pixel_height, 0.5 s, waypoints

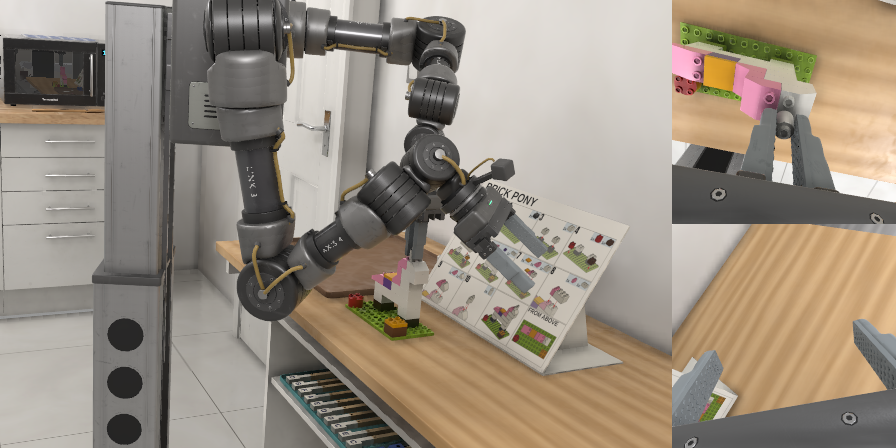R 308 314 1123, 76 63 -17, -36 19 -91, 110. L 180 404 1480, 0 100 0, 45 0 -89, 14. Base. Camera 566, 2 24 97, 100 -7 0

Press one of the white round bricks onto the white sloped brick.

R530264252 L414247167500500500486 B500500500
